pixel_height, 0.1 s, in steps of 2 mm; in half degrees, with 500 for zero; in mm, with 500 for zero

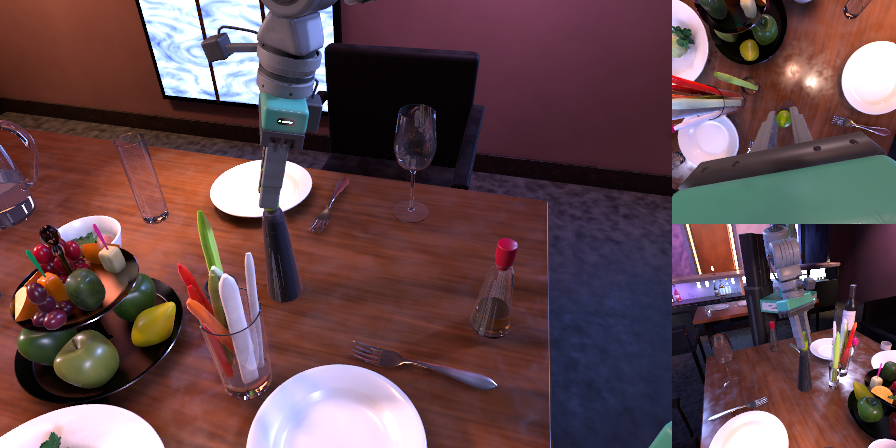R -105 352 517, -25 97 -2, -14 -1 99, 22. Camera 1289, -3 62 78, 100 5 0

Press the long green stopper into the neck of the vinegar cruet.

R269196464499500498491
